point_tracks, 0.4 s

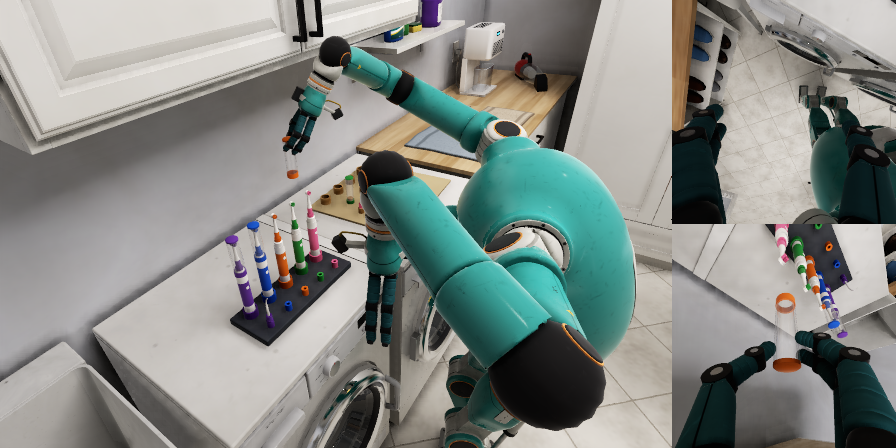R -112 -197 1006, -47 80 38, 25 53 -81, 21, tips 0 -18 146, 12 20 147, -12 21 146. L 84 131 686, 7 84 55, 26 -54 80, 126, tips 0 75 145, 12 -74 147, -12 -74 147. Base. Camera 772, -7 -83 -55
0: (311.4, 98.7, 0.961)
1: (288.1, 140.0, 1.023)
2: (290.7, 146.2, 0.990)
3: (0.000, -0.018, 0.146)
4: (0.012, 0.020, 0.147)
5: (-0.012, 0.021, 0.146)
10: (384.9, 243.5, 0.620)
11: (391.7, 273.3, 0.744)
12: (377.4, 334.3, 0.627)
13: (0.000, 0.075, 0.145)
14: (0.012, -0.074, 0.147)
15: (-0.012, -0.074, 0.147)
base: (0.000, 0.000, 0.000)

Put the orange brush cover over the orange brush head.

0: (291.1, 113.1, 0.898)
1: (267.9, 157.5, 0.954)
2: (269.2, 162.1, 0.932)
3: (0.000, -0.011, 0.143)
4: (0.012, 0.015, 0.145)
5: (-0.012, 0.016, 0.145)
10: (384.9, 243.5, 0.620)
11: (391.7, 273.2, 0.744)
12: (377.4, 334.3, 0.627)
